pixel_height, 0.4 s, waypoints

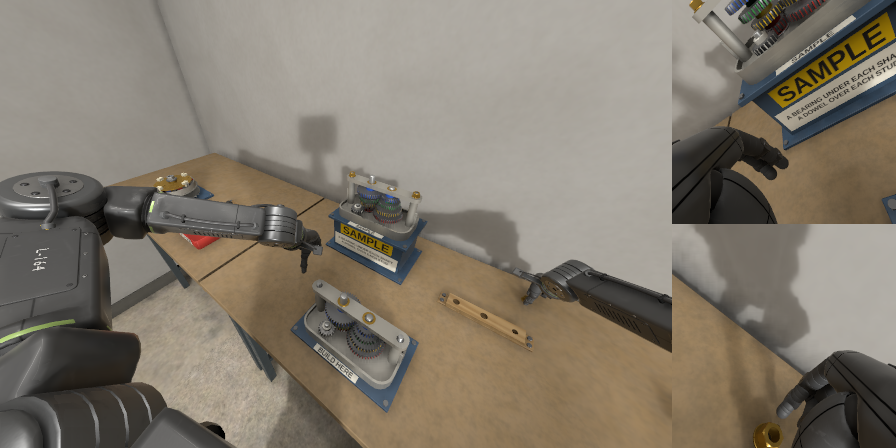R 551 561 376, 0 100 0, 70 0 72, 18, tips 13 18 105, 13 60 105, 5 36 62, -9 34 55, -18 33 50. L -69 446 422, 0 100 0, -30 0 -95, 75, tips 13 4 104, 20 -83 105, 5 -83 105, -8 -34 55, -17 -33 50. Base. Camera 577, 0 62 79, 100 0 0

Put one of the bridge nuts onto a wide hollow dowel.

R527296014500500500498t500503500i500498500m500500500r500500500l500500500 L310256131500500500499t500500500i500500500m500500500r500500500l500500500 B500500500
